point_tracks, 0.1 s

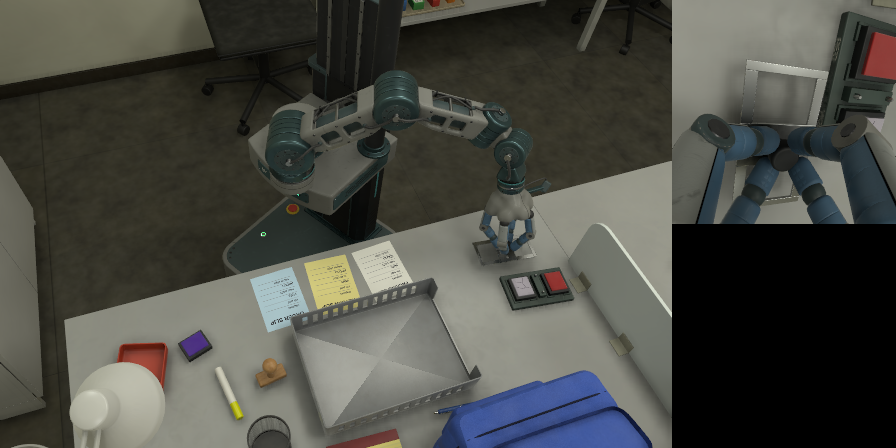R 414 47 1449, 11 81 58, -42 56 -71, 18, tips 0 -18 156, 18 0 156, 0 19 157, -19 0 157. Base. Camera 1240, 3 -59 -81
0: (508.5, 201.3, 1.380)
1: (507.1, 237.9, 1.463)
2: (503.7, 247.0, 1.435)
3: (0.000, -0.018, 0.156)
4: (0.018, 0.000, 0.156)
5: (0.000, 0.019, 0.157)
6: (-0.019, 0.000, 0.157)
base: (0.000, 0.000, 0.000)

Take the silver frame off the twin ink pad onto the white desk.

0: (504.8, 205.2, 1.399)
1: (502.2, 242.7, 1.477)
2: (500.1, 248.2, 1.461)
3: (0.000, -0.004, 0.148)
4: (-0.006, -0.001, 0.141)
5: (-0.001, -0.009, 0.139)
6: (0.009, -0.001, 0.139)
base: (0.000, 0.000, -0.001)
